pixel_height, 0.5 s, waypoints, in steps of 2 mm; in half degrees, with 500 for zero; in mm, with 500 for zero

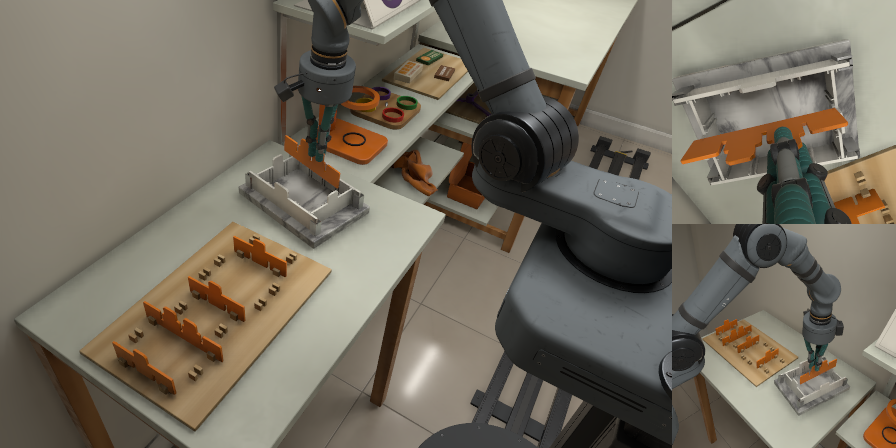R 4 595 891, -5 100 5, 97 6 -24, 8. Camera 1535, 4 66 75, 100 -7 0

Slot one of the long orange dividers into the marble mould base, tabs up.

R318160459500501500492
